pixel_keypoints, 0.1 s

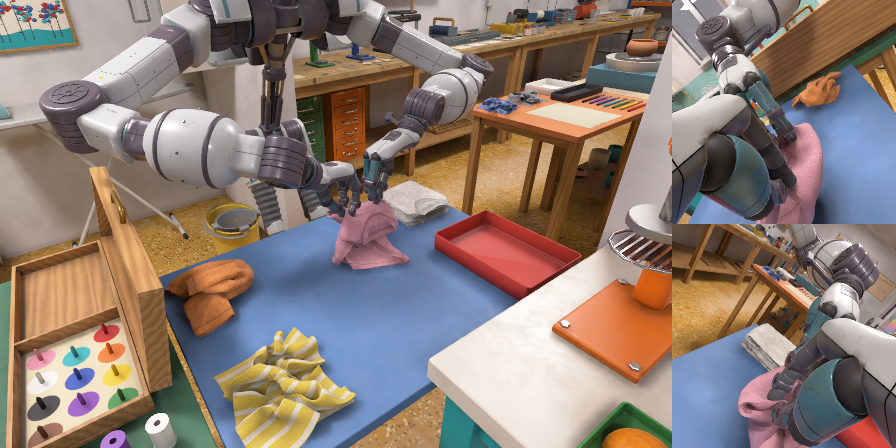R 19 -34 967, 27 71 65, 63 -64 44, 0, tips 24 53 151, 35 69 154, 6 66 153. L 97 -74 1026, -14 95 28, 67 -12 73, 0, tips 13 -55 150, 28 -63 153, 6 -70 156. Base. Camera 585, -5 -86 -51

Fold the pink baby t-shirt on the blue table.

R493418517503482517509474517t502527487i493479490m500491496 L543384519537454519532454519t512473488i501519491m501515492
